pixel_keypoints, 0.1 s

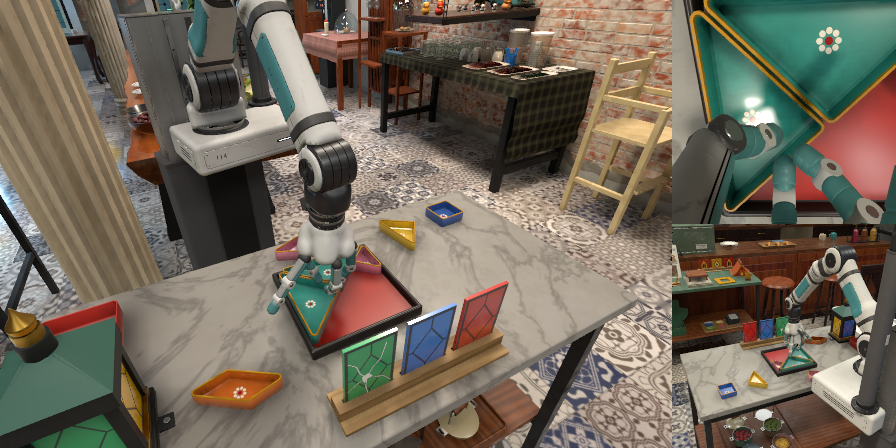R -21 109 696, -4 78 63, 86 34 -37, 14, tips 0 -15 146, 112 -36 129, 9 12 147, -9 12 147, -113 -36 129. Camera 540, -4 -83 -55

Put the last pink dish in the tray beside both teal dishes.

R474491559470555557483569545t500500500i500500500m500500500r500500500l500500500
